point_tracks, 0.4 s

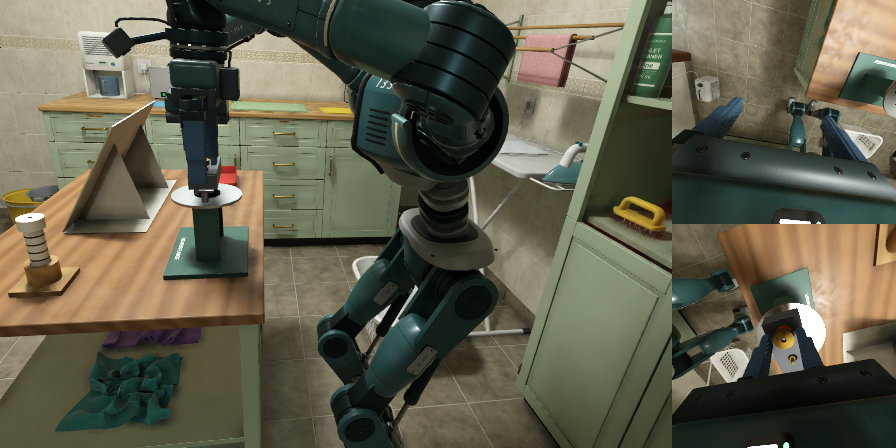R -269 -132 837, -5 91 40, -99 0 -13, 35. L -168 -82 534, -7 92 40, -15 -40 90, 110. Base. Camera 469, 6 -91 -40
0: (196.0, 95.5, 0.789)
1: (215.1, 157.6, 0.841)
2: (187.1, 157.2, 0.834)
10: (198.2, 58.4, 0.487)
11: (209.9, 146.7, 0.593)
12: (196.2, 173.8, 0.476)
base: (0.000, 0.000, 0.000)

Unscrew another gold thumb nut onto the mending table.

0: (196.3, 95.3, 0.789)
1: (205.6, 157.9, 0.835)
2: (197.0, 156.7, 0.840)
10: (198.4, 58.5, 0.487)
11: (210.1, 146.7, 0.593)
12: (196.5, 173.8, 0.476)
